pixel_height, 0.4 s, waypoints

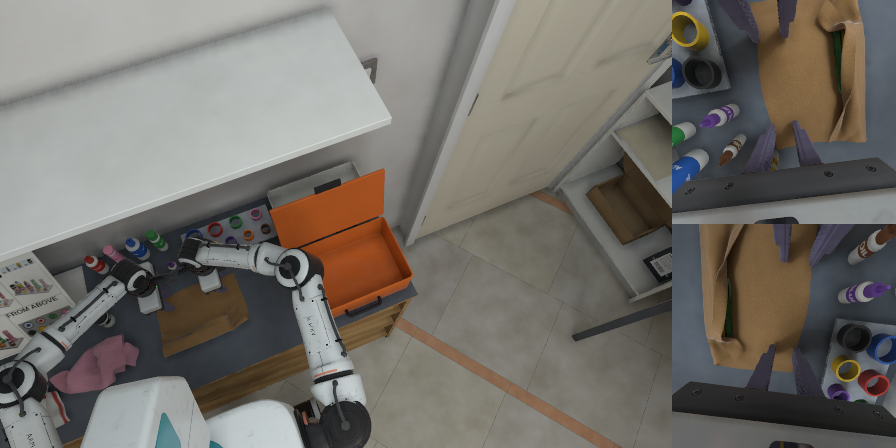R -349 1259 368, 0 100 0, -36 0 93, 31. L -495 1259 312, 0 100 0, 36 0 -93, 31. Base. Camera 1281, 0 91 40, 100 1 0

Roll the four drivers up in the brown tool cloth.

R220283014500500500500 L167302014500500500500 B500500500
